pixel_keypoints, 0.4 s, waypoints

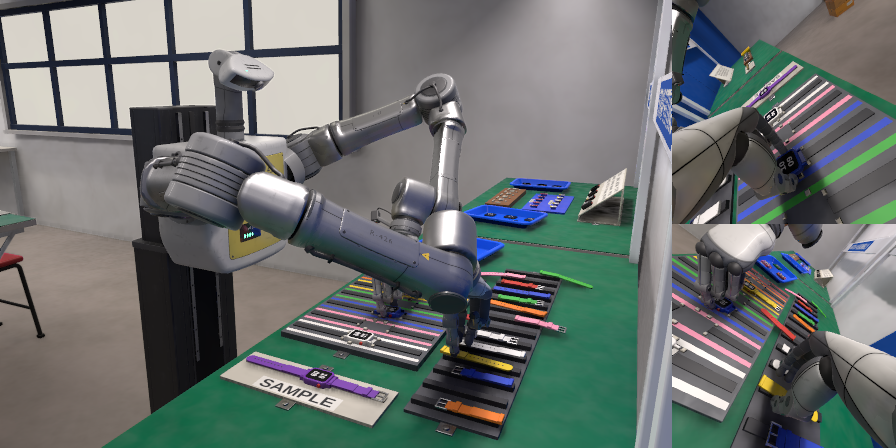R 210 200 898, 0 97 25, 56 -21 80, 29, tips 15 28 134, 26 73 136, 7 73 135, -11 43 71. L 106 168 1074, 6 97 23, 48 -23 85, 20, tips 14 -25 134, 16 -74 135, 7 -48 68, -11 -47 60. Base. Camera 444, -1 -97 -24

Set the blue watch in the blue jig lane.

R624587504616693507625678500t500504500i500494500m500495500r500500500 L552538498556616502546628498t500501500i500499500m500500500r500501500 B500500500
